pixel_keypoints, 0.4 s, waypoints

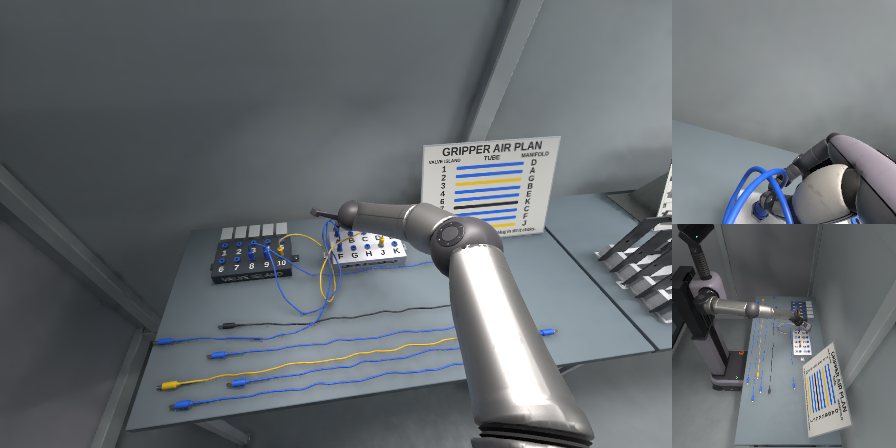R 3 8 824, -33 56 76, 34 -68 65, 0, tips 14 31 104, 14 46 105, 5 37 57, -8 35 51. Base. Camera 677, 0 -70 -72

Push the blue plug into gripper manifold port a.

R515467504499507502501500503t499501500i500501500m500500501r500500500 B500500500
